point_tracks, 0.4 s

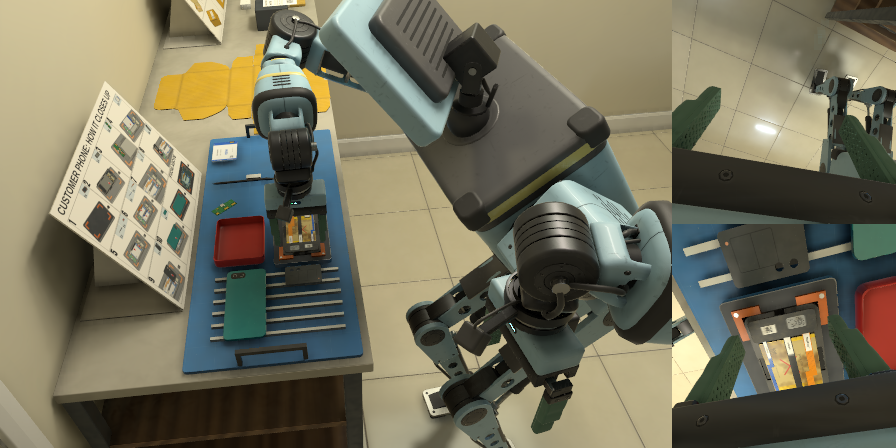R -71 24 1137, 4 74 68, -100 9 -4, 78. L 210 178 673, 4 73 68, -27 -65 72, 110. Base. Camera 1662, -4 -73 -68
0: (293.6, 187.8, 1.055)
1: (323.5, 232.9, 1.139)
2: (274.1, 237.3, 1.135)
10: (534.6, 310.9, 0.592)
11: (489.3, 332.3, 0.720)
12: (544.0, 425.8, 0.627)
base: (0.000, 0.000, 0.000)

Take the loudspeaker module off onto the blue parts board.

0: (295.1, 194.4, 1.065)
1: (324.6, 238.6, 1.149)
2: (275.6, 243.0, 1.145)
